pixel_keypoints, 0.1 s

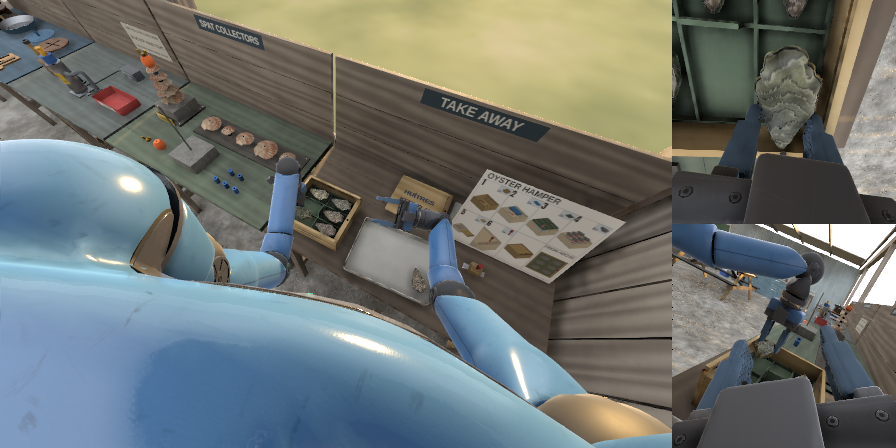R 142 -48 760, -98 -20 -7, 21 -97 -14, 66. L -158 -63 909, -3 51 86, -57 70 -43, 42. Base. Camera 878, 0 -46 -89

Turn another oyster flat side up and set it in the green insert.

R574488500 L457453523457486524465474517 B500500500
